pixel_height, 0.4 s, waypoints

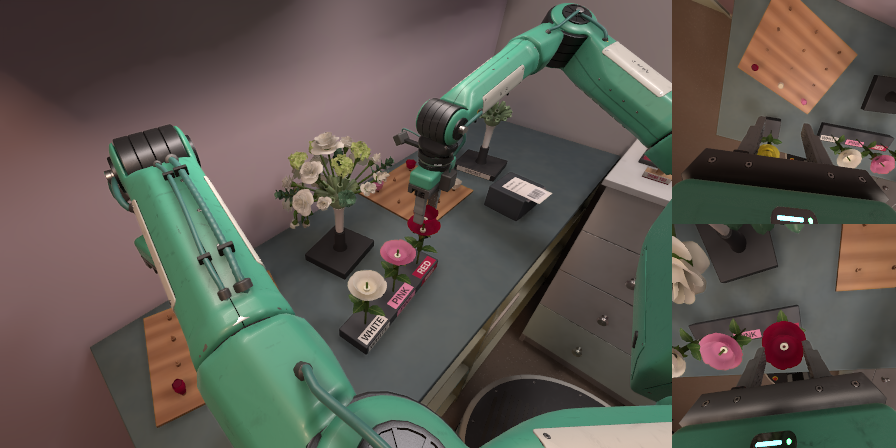R 185 490 604, 0 100 0, 63 0 77, 52. L -205 404 338, 0 100 1, 61 -1 79, 53. Base. Camera 687, -2 65 76, 100 3 0

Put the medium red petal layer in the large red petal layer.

R424213188500500500496 L207282284500500500500 B500500500
